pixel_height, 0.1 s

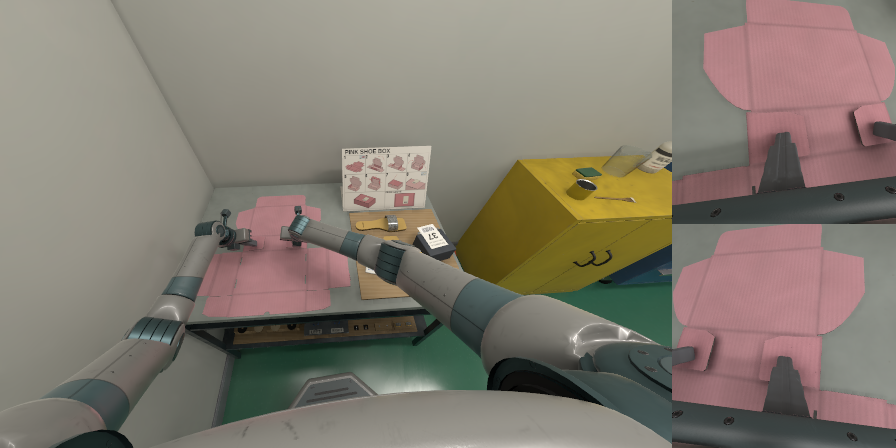R -181 808 574, -26 87 41, 97 25 6, 0. L -358 809 562, 20 88 44, 97 -25 6, 0. Base. Head -8 50. Camera 835, 0 77 64, 100 0 0

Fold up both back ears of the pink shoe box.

R294241026500500500501 L253243026500500500501 B500500500
